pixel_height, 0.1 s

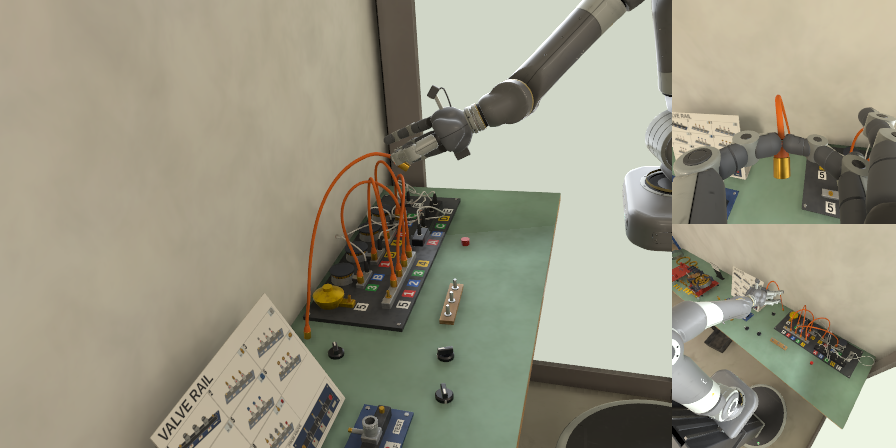R 60 555 1365, -92 38 6, 15 21 97, 0, tips 0 -15 159, 30 95 177, 0 9 162, -30 95 176. Base. Camera 1019, -6 46 89, 99 12 0

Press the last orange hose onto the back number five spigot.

R389154472499498497499t500526479i500499500m500459462r500499500 B500500500
